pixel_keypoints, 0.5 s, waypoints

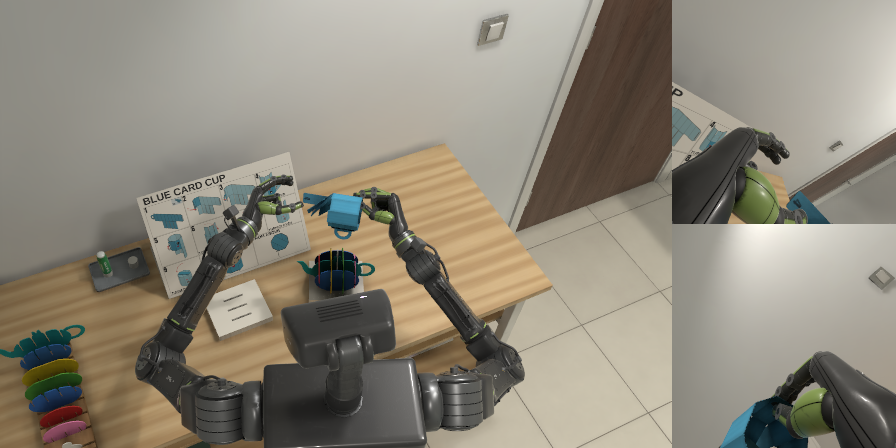R 53 -60 1662, -94 -31 12, 33 -90 27, 0, tips 15 41 124, 23 50 126, 7 51 125, -10 43 56, -22 42 51. L -105 -75 1695, 94 -25 24, 34 73 -59, 64, tips 15 -7 124, 24 -86 126, 7 -86 126, -10 -40 66, -21 -39 60. Base. Camera 1643, 3 -62 -79

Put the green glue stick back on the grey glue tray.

R569484500520467500523455500t508535480i495479490m498481488r500500500l500500500 L422482497475483498466451497t500500500i500500500m500500500r500500500l500500499 B500500500
